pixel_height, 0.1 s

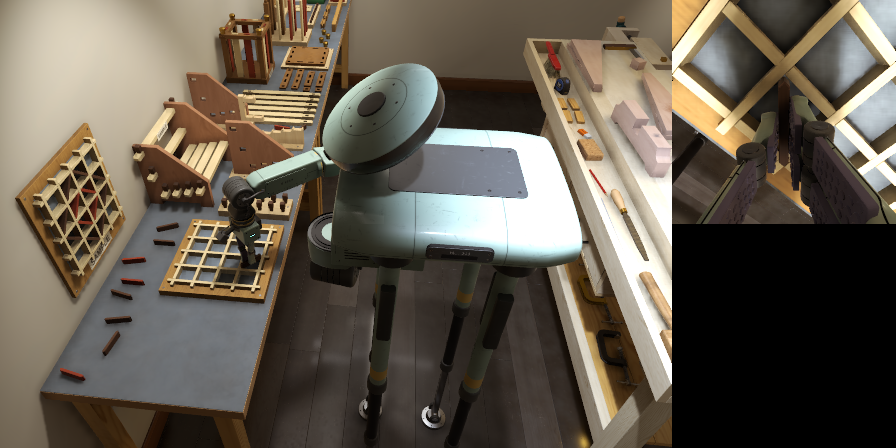R -267 1076 1026, 0 100 0, -62 0 78, 7. Base. Camera 1133, -1 68 74, 100 1 0

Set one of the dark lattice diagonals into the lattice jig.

R249257051500500500493 B500500500
